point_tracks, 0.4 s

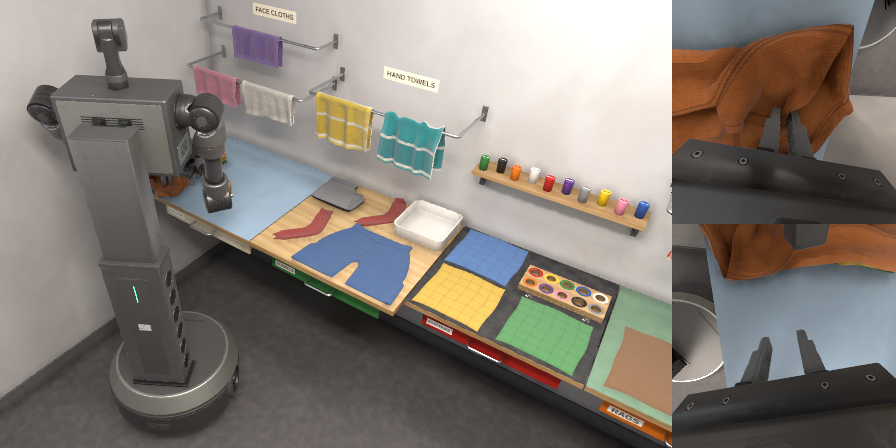R -611 -192 2291, -4 53 85, 35 -79 51, 34. L -773 -183 2410, -8 83 55, -68 36 -64, 12. Base. Camera 2112, 3 -80 -60
0: (188.6, 161.3, 2.189)
1: (191.0, 183.4, 2.277)
2: (197.0, 174.2, 2.304)
10: (162.9, 159.4, 2.343)
11: (162.6, 184.1, 2.400)
12: (168.7, 181.9, 2.420)
base: (0.000, 0.000, 0.000)

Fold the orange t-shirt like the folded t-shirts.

0: (188.7, 161.3, 2.189)
1: (191.0, 183.4, 2.277)
2: (197.1, 174.2, 2.305)
10: (163.3, 159.3, 2.345)
11: (163.5, 183.7, 2.403)
12: (168.4, 181.9, 2.419)
